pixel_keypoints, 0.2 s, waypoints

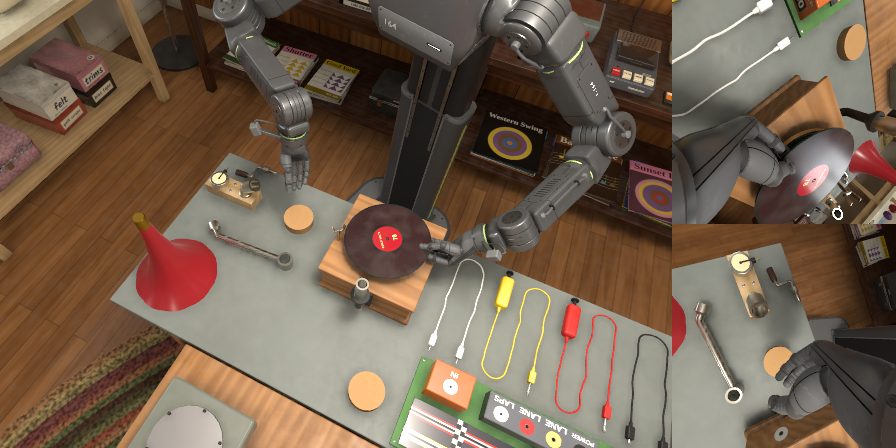R -110 -89 1007, -1 98 18, -4 -18 98, 19, tips 12 23 105, 18 55 106, 3 55 105, -10 55 102, -23 57 92. L 198 55 957, -97 -19 16, 1 -69 -72, 0, tips 13 -35 103, 17 -44 105, 3 -42 104, -11 -40 101, -22 -41 91. Base. Camera 989, 3 -52 -85

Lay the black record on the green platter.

R452366500t500500500i500500500r500500500l500500500 L640551500t502462473i498525484m501508496r501503498l500500500 B500500500
